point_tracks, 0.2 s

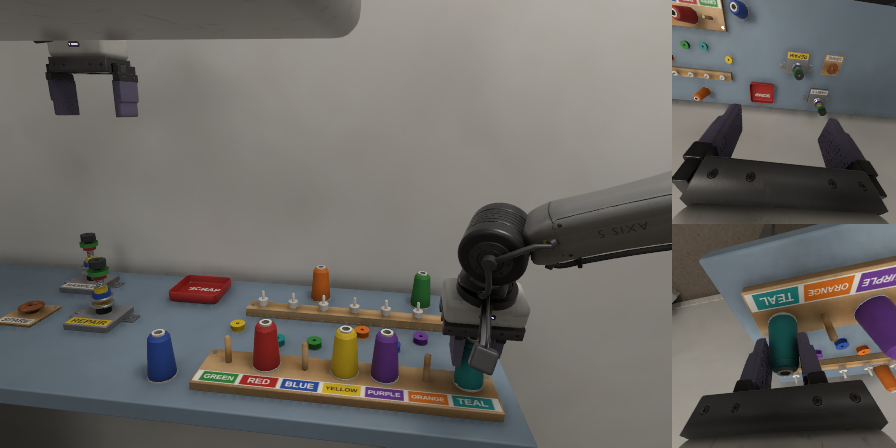R 183 170 553, 1 86 51, -99 -5 11, 32. L -365 -176 629, -2 96 27, -98 -8 19, 94. Base. Camera 378, 2 -96 -27
0: (487.2, 279.4, 0.492)
1: (491.7, 351.8, 0.551)
2: (451.4, 348.3, 0.556)
10: (84.2, 20.8, 0.597)
11: (63.2, 106.2, 0.640)
12: (128.4, 108.0, 0.619)
base: (0.000, 0.000, 0.000)

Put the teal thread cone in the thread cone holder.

0: (487.2, 280.8, 0.492)
1: (490.1, 352.9, 0.551)
2: (452.9, 349.6, 0.557)
10: (84.2, 20.8, 0.597)
11: (63.3, 106.2, 0.640)
12: (128.4, 108.1, 0.619)
